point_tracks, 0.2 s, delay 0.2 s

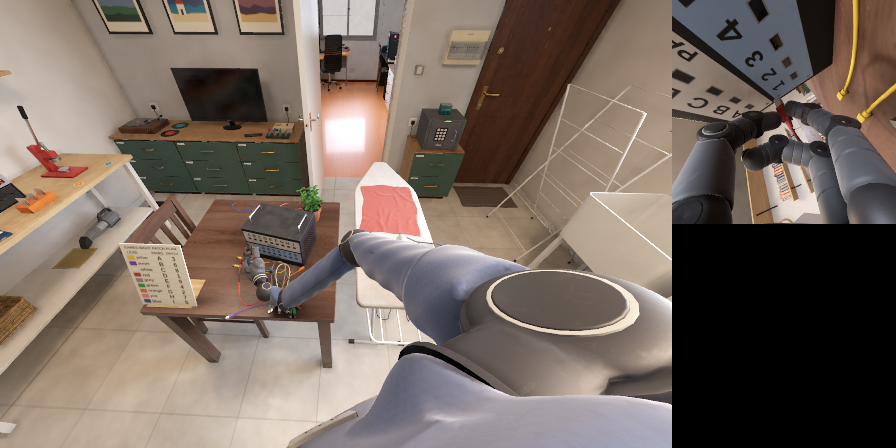R -429 130 1136, -53 -57 63, -51 81 30, 0, tips 0 -14 169, 15 9 176, -15 -26 119. Base. Camera 1732, 0 -72 -69
0: (253.7, 267.1, 1.061)
1: (246.8, 248.4, 1.133)
2: (245.2, 251.6, 1.139)
3: (0.000, -0.014, 0.169)
4: (0.015, 0.009, 0.176)
5: (-0.015, -0.026, 0.119)
base: (0.000, 0.000, 0.000)

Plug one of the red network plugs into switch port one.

0: (253.8, 267.3, 1.061)
1: (246.8, 248.6, 1.133)
2: (245.2, 251.8, 1.140)
3: (0.000, -0.006, 0.165)
4: (0.015, -0.008, 0.167)
5: (-0.015, -0.025, 0.118)
